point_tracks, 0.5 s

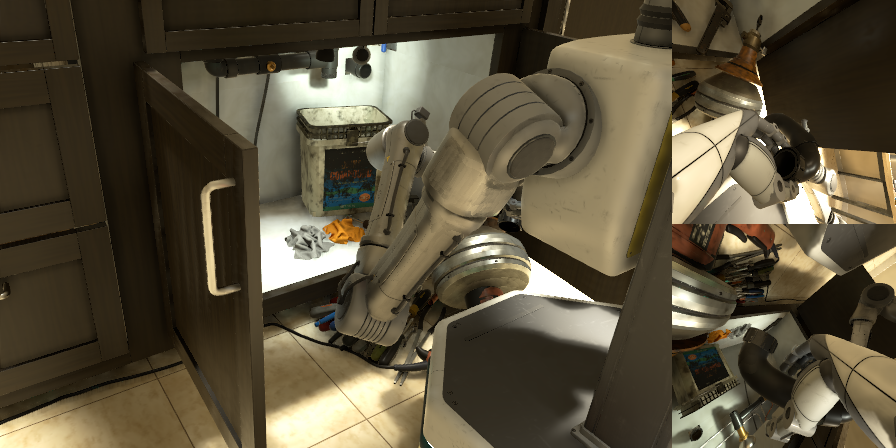R 406 -76 1264, -49 -58 65, -83 53 -15, 72, tips 11 5 134, 25 92 135, 6 95 135, -11 95 131. L 328 -96 1171, 93 20 -30, -25 -24 -94, 45, tips 14 -21 134, 26 -81 136, 6 -82 136, -11 -74 131. Base. Camera 820, 4 -88 -47
0: (560.5, 219.9, 1.186)
1: (536.3, 177.4, 1.271)
2: (503.3, 199.3, 1.257)
3: (0.011, 0.005, 0.134)
4: (0.025, 0.092, 0.135)
5: (0.006, 0.095, 0.135)
6: (-0.011, 0.095, 0.131)
10: (437.7, 166.1, 1.207)
11: (496.2, 170.7, 1.140)
12: (495.7, 180.9, 1.201)
13: (0.014, -0.021, 0.134)
14: (0.026, -0.081, 0.136)
15: (0.006, -0.082, 0.136)
16: (-0.011, -0.074, 0.131)
base: (0.000, 0.000, 0.000)

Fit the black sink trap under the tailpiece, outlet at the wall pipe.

0: (548.5, 210.3, 1.209)
1: (522.5, 171.3, 1.293)
2: (495.9, 188.8, 1.281)
3: (0.013, 0.012, 0.134)
4: (0.025, 0.082, 0.135)
5: (0.006, 0.085, 0.135)
6: (-0.011, 0.086, 0.131)
10: (437.8, 166.1, 1.206)
11: (496.1, 171.9, 1.147)
12: (495.9, 179.6, 1.194)
13: (0.015, -0.054, 0.124)
14: (0.023, -0.058, 0.130)
15: (0.007, -0.070, 0.133)
